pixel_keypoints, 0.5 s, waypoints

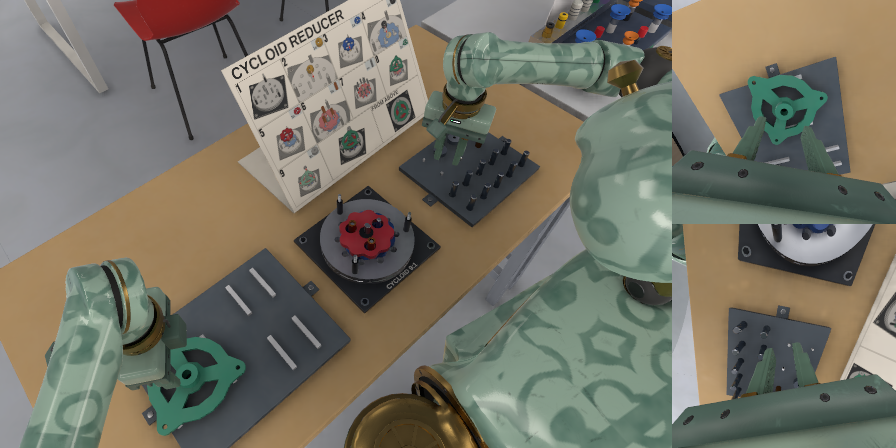R 212 -131 867, 2 56 83, -91 -33 24, 25. L -233 192 644, 1 55 83, -20 -82 54, 50. Base. Camera 754, -2 -56 -83

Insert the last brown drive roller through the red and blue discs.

R663279597659355587637345586 L303656500 B500500500
